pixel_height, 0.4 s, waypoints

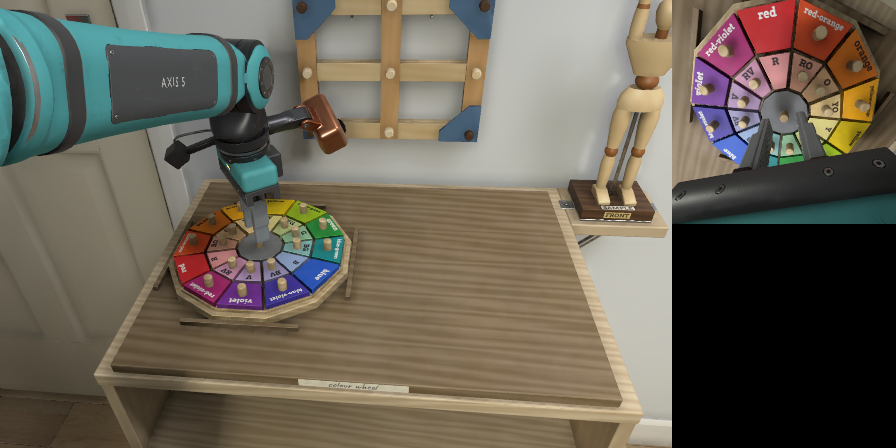R -132 463 621, 0 100 0, -47 0 88, 31. Camera 541, -2 60 80, 100 4 0

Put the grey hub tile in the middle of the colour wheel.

R237187166501500501516
